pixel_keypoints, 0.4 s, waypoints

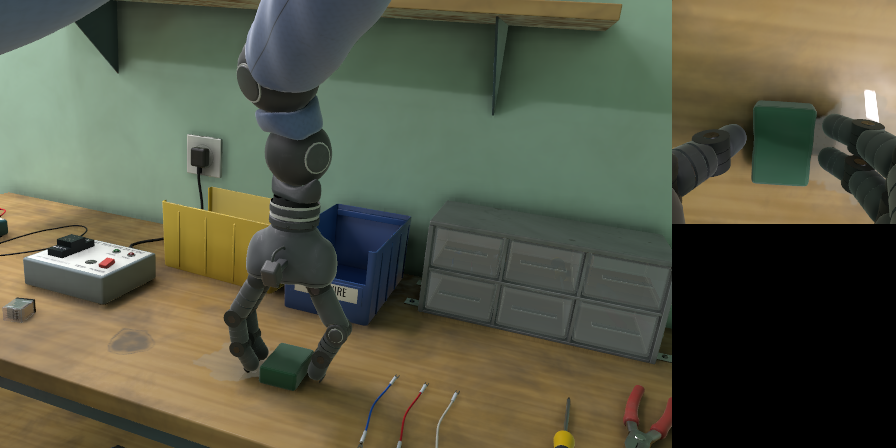R -64 169 732, -8 95 29, -95 -16 26, 61, tips 0 -43 178, 15 41 180, -15 41 180. Camera 406, 8 -95 -29

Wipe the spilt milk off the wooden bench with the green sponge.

R457525486499674477404643495t500476499i500525499m500525499
